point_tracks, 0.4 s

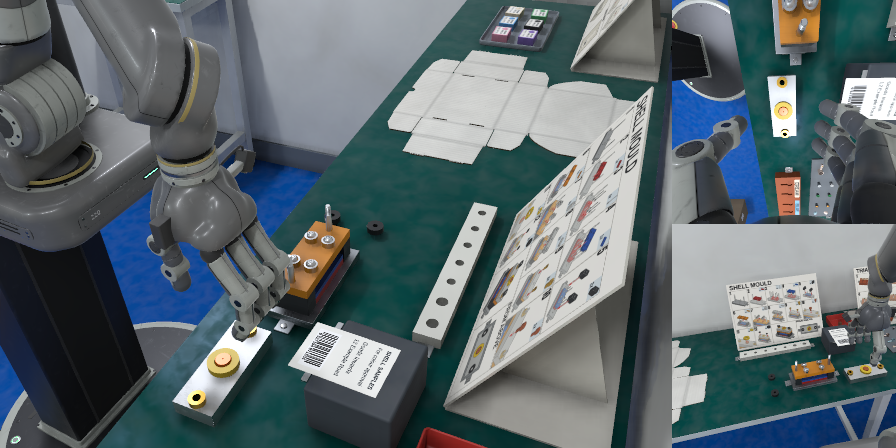R -142 83 771, 5 78 62, 86 28 -42, 92, tips 0 -63 176, 30 54 178, 0 53 178, -30 54 178. Camera 670, -5 -79 -61
0: (199.9, 213.4, 0.697)
1: (182.7, 277.2, 0.795)
2: (255.5, 307.5, 0.747)
3: (0.000, -0.063, 0.176)
4: (0.030, 0.054, 0.178)
5: (0.000, 0.053, 0.178)
6: (-0.030, 0.054, 0.178)

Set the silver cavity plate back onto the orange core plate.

0: (200.5, 264.2, 0.724)
1: (182.9, 324.3, 0.816)
2: (253.6, 348.1, 0.779)
3: (0.000, -0.056, 0.176)
4: (0.030, 0.052, 0.178)
5: (0.000, 0.050, 0.178)
6: (-0.030, 0.052, 0.178)
